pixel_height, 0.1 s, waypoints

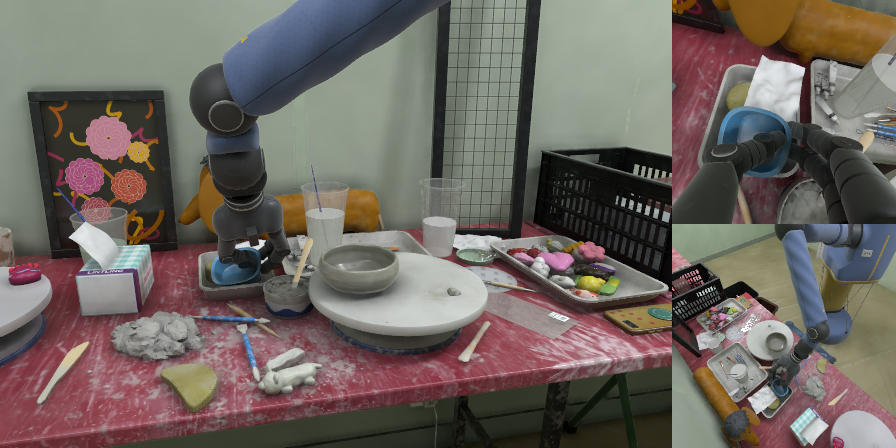R -143 346 855, -2 80 60, 96 -16 24, 0, tips 0 -9 176, 15 10 178, -15 11 178. Camera 409, 0 31 95, 100 0 0

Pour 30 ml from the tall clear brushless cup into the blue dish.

R249259064499492506500t500507497i500495498m500494498
